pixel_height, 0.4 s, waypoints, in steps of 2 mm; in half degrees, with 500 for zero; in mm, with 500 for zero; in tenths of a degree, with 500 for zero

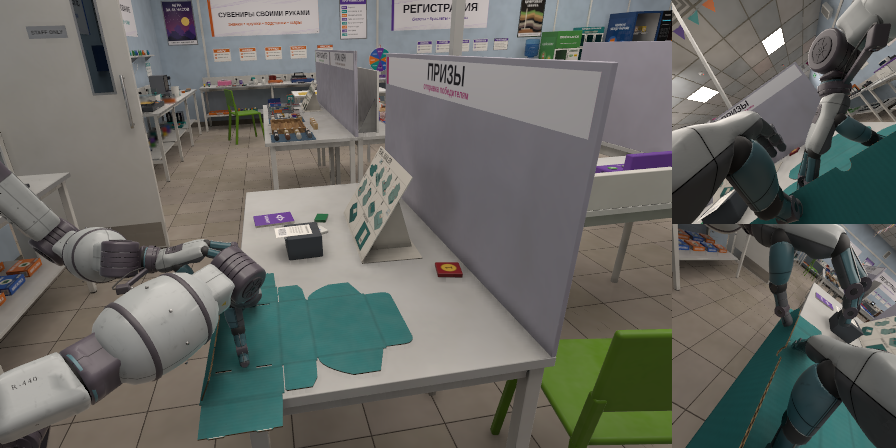R -230 617 798, 5 100 -3, -17 3 98, 119, tips 22 -39 140, 35 168 131, 5 182 134. L -281 518 889, 69 72 12, -71 70 -11, 81, tips 21 -7 153, 30 -108 155, 6 -108 154. Base. Camera 1400, -1 39 92, 100 3 0

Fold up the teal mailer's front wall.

R245339387498499501500t500501501i500500500m502493506 L231279441500500500491t501491501i500500499m500500500 B500500500
